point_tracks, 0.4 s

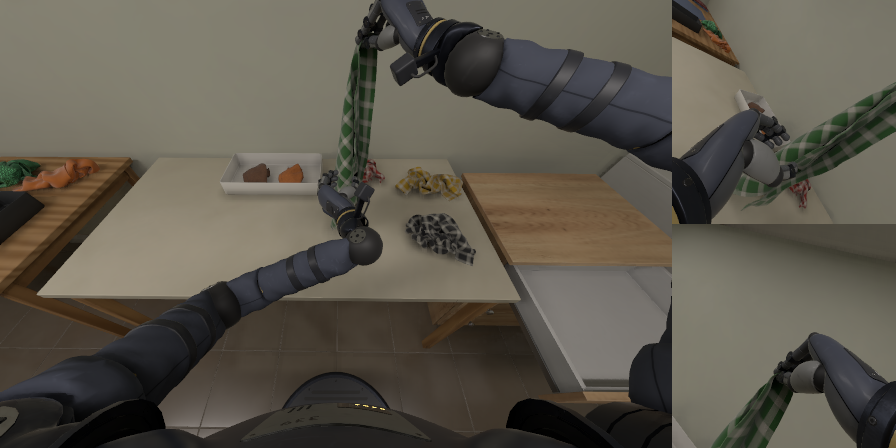R 53 -345 420, -47 -24 85, -28 -87 -40, 0, tips 12 45 124, 22 50 126, 3 51 127, -13 47 121, -28 49 109. L 21 -118 574, 34 -62 71, 94 27 -22, 36, tips 15 -21 124, 21 -72 125, 4 -72 125, -13 -73 122, -28 -74 109. Base. Head 0 50. Camera 1473, 0 -64 -77
0: (412.3, 0.4, 0.319)
1: (364.4, 45.4, 0.424)
2: (362.0, 32.5, 0.416)
3: (0.012, 0.045, 0.124)
4: (0.022, 0.050, 0.126)
5: (0.003, 0.051, 0.127)
6: (-0.013, 0.047, 0.121)
7: (-0.028, 0.049, 0.109)
10: (325.6, 202.9, 0.488)
11: (353.4, 179.4, 0.567)
12: (332.9, 174.6, 0.580)
13: (0.015, -0.021, 0.124)
14: (0.021, -0.072, 0.125)
15: (0.004, -0.072, 0.125)
16: (-0.013, -0.073, 0.122)
17: (-0.028, -0.074, 0.109)
base: (0.000, 0.000, 0.000)
head: (-0.001, 0.875)

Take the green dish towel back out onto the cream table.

0: (412.0, 0.3, 0.318)
1: (364.2, 45.3, 0.424)
2: (361.8, 32.5, 0.416)
3: (0.020, 0.084, 0.101)
4: (0.018, 0.027, 0.114)
5: (0.005, 0.035, 0.119)
6: (-0.013, 0.048, 0.121)
10: (330.4, 198.8, 0.501)
11: (356.9, 176.4, 0.580)
12: (336.5, 171.7, 0.593)
16: (-0.013, -0.072, 0.122)
